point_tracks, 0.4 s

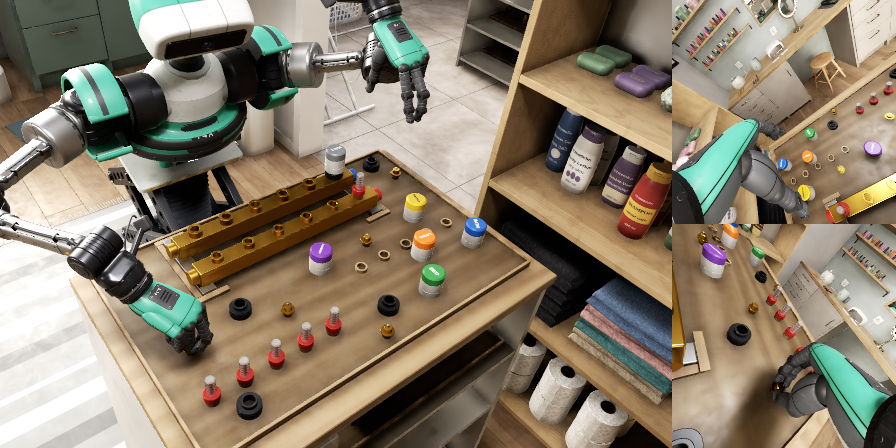R -244 194 982, 1 76 65, 98 14 -17, 7, tips 16 35 124, 23 56 125, 7 58 125, -9 40 61, -21 39 55. L 98 -218 1048, -6 75 66, -61 -55 57, 96, tips 15 12 123, 23 -106 124, 6 -106 125, -10 -40 66, -21 -39 60. Base. Camera 1707, 6 -75 -66
0: (175.1, 290.3, 0.905)
1: (180.5, 338.8, 0.985)
2: (195.8, 341.6, 0.980)
3: (0.016, 0.035, 0.124)
4: (0.023, 0.056, 0.125)
5: (0.007, 0.058, 0.125)
6: (-0.009, 0.040, 0.061)
7: (-0.021, 0.039, 0.055)
10: (399.1, 34.6, 0.969)
11: (369.5, 86.0, 1.081)
12: (412.7, 114.3, 1.014)
13: (0.015, 0.012, 0.123)
14: (0.023, -0.106, 0.124)
15: (0.006, -0.106, 0.125)
16: (-0.010, -0.040, 0.066)
17: (-0.021, -0.039, 0.060)
base: (0.000, 0.000, 0.000)

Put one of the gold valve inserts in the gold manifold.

0: (173.7, 243.5, 0.913)
1: (181.2, 295.5, 0.992)
2: (192.9, 296.2, 0.991)
3: (0.017, 0.054, 0.117)
4: (0.021, 0.047, 0.121)
5: (0.006, 0.048, 0.121)
6: (-0.010, 0.041, 0.058)
7: (-0.021, 0.040, 0.052)
10: (399.1, 34.8, 0.968)
11: (369.6, 86.2, 1.081)
12: (412.8, 114.5, 1.014)
